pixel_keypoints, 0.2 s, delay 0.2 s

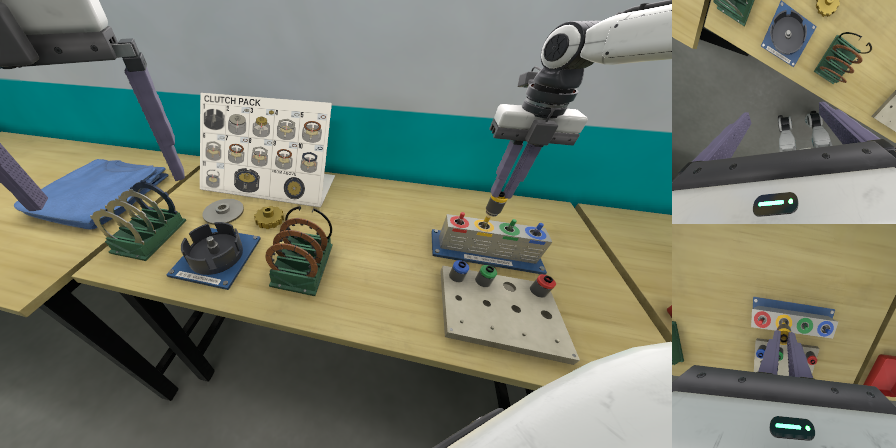R 355 -72 574, 0 75 66, 97 15 -17, 14. L -258 -49 306, 0 75 67, 91 -28 32, 128. Base. Camera 516, 0 -75 -66

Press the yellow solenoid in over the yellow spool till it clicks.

R689369509658449507668450511 L194253498344413499192458499 B500500500
